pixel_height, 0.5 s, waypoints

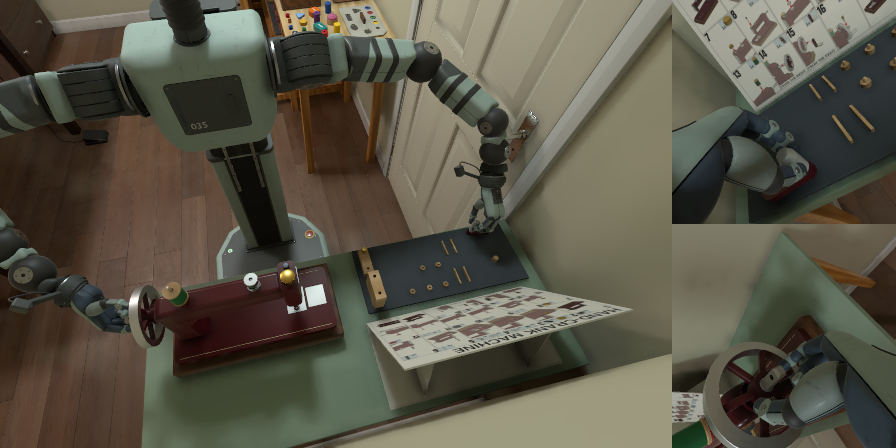R -399 667 204, 99 -11 -5, 8 89 -46, 24, tips 13 14 104, 13 65 105, 5 36 62, -8 34 55. L 378 791 494, -23 97 -9, -38 0 93, 11, tips 13 -27 104, 20 -49 106, 6 -53 105, -8 -34 49. Base. Camera 849, 0 85 53, 100 0 0

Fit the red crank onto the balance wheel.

R132315182500500500499t500500500i500500500m500500500r500499500 L459226083500503500489t502482493i498509496m499510495r500499498 B500500500
